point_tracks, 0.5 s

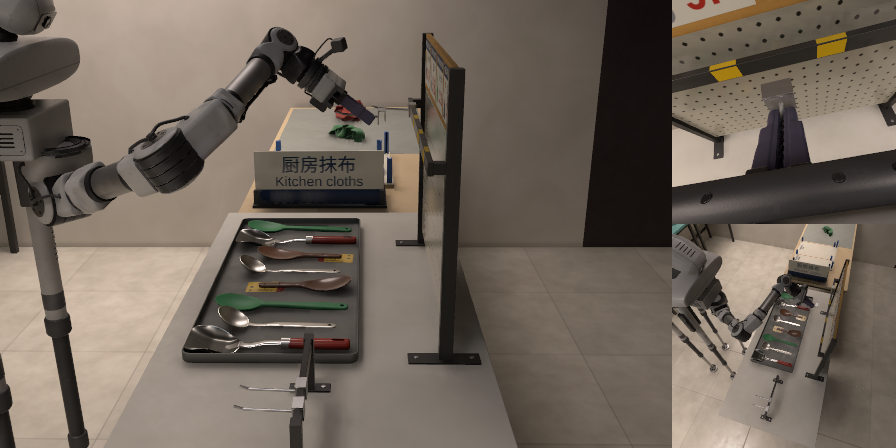R 64 -214 1500, 80 58 17, -4 33 -94, 3. Base. Camera 686, -1 -94 -34
0: (318.8, 79.9, 1.480)
1: (366.8, 115.3, 1.511)
2: (366.8, 117.6, 1.489)
base: (0.000, 0.000, 0.000)

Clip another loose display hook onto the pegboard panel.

0: (330.2, 67.3, 1.538)
1: (376.4, 101.5, 1.568)
2: (376.5, 103.2, 1.549)
